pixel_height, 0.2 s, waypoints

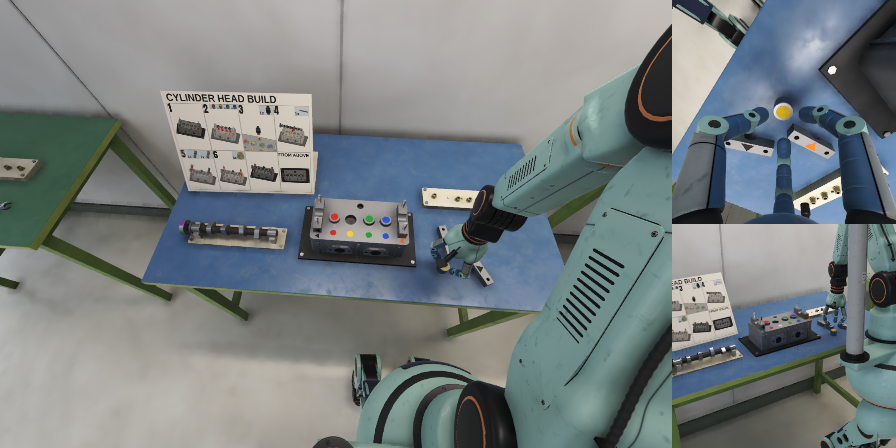R 301 670 265, 0 100 -1, -14 1 99, 41, tips 0 -29 146, 25 14 147, -24 14 146. Base. Camera 736, 0 87 49, 100 0 0

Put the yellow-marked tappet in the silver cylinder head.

R447262050500500500501t500500500i500500500m499501500 B500500500
